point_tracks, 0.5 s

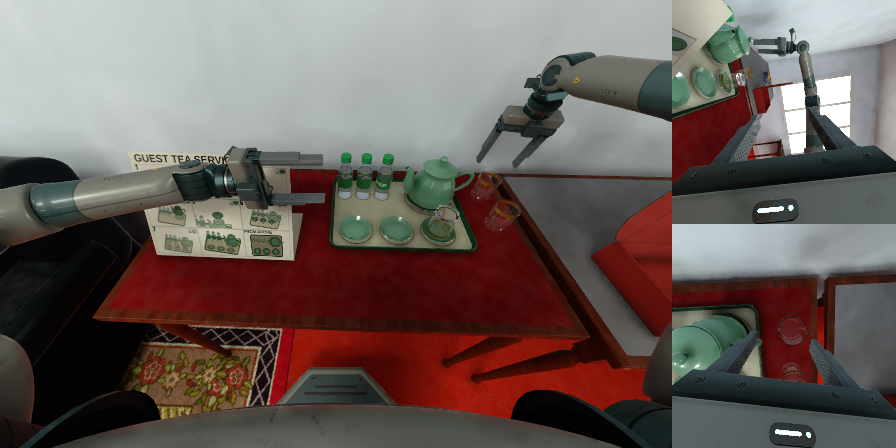R 521 -205 720, 4 50 87, 97 18 -14, 98. L -37 -92 474, 100 -1 0, 0 -64 -77, 90. Base. Head 0 50. Camera 590, 0 -64 -77
0: (522.9, 126.6, 0.616)
1: (477.6, 156.5, 0.729)
2: (517.1, 161.7, 0.712)
10: (260.7, 179.9, 0.473)
11: (315.8, 157.1, 0.431)
12: (319.0, 198.5, 0.516)
base: (0.000, 0.000, 0.000)
head: (-0.001, 0.872)

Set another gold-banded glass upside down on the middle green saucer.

0: (520.2, 133.2, 0.647)
1: (477.5, 160.0, 0.763)
2: (515.6, 165.2, 0.743)
10: (260.6, 179.9, 0.473)
11: (315.6, 157.1, 0.431)
12: (318.9, 198.4, 0.516)
